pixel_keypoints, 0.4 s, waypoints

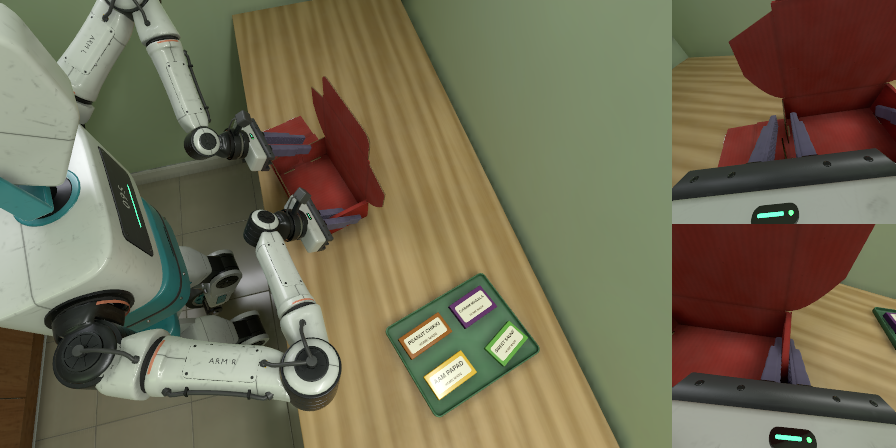R 42 -19 880, 74 -11 66, 47 80 -39, 9. L -86 -205 915, 76 -14 63, 47 80 -39, 24. Base. Camera 1685, -3 -42 -91

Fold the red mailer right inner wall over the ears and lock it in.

R479495501514482499518492503 L405337494452361485450344483 B500500500
